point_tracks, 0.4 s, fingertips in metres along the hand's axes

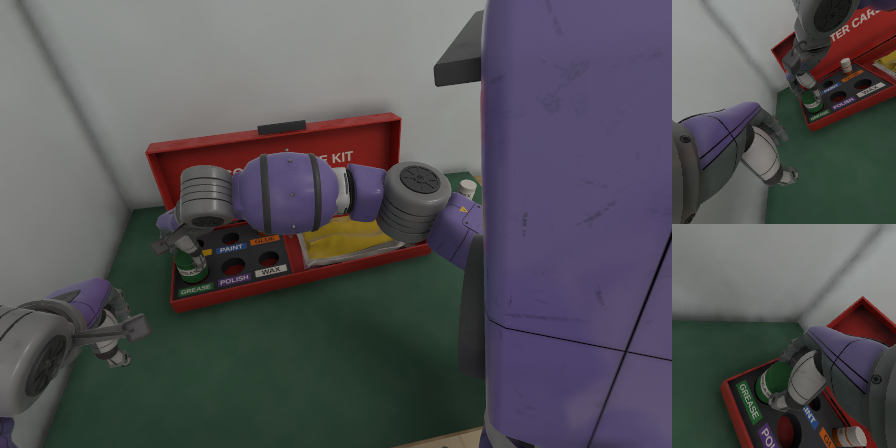R -276 61 627, -6 71 70, -78 -47 42, 43, tips 15 14 124, 23 72 125, 6 72 125, -10 43 56. L -281 148 438, -5 68 73, 46 67 -59, 43, tips 14 -17 124, 21 -76 125, 4 -76 125, -13 -77 122. Base. Camera 550, 0 -73 -68
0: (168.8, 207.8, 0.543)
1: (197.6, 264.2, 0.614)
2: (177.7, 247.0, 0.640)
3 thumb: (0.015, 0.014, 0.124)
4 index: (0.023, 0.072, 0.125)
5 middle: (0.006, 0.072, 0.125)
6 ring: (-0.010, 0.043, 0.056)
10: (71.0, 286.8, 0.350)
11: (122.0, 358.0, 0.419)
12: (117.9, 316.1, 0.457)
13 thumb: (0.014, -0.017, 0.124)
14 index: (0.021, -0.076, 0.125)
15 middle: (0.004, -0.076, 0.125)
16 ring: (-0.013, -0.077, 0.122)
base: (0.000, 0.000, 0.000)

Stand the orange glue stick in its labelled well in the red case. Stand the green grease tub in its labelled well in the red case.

0: (170.9, 212.6, 0.550)
1: (196.8, 265.7, 0.624)
2: (181.6, 252.6, 0.644)
3 thumb: (0.016, 0.033, 0.122)
4 index: (0.022, 0.063, 0.123)
5 middle: (0.006, 0.061, 0.122)
13 thumb: (0.015, -0.017, 0.124)
